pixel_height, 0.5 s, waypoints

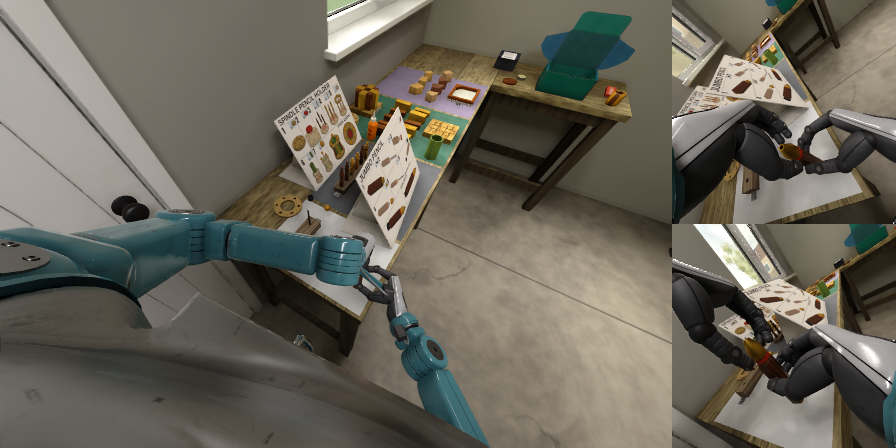R 62 580 267, -85 19 49, 50 -1 87, 17, tips 16 29 124, 24 61 125, 7 61 125. L 58 525 271, 0 100 -1, -37 -1 -93, 38, tips 15 -20 125, 24 -73 126, 6 -73 125. Base. Head 25 53. Camera 668, 0 80 60, 100 0 0

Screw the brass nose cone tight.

R359276088501500500486t502522493i498489496m498490495 L359265142500487501501t500500500i500499499m500501499 B500500500 E499500
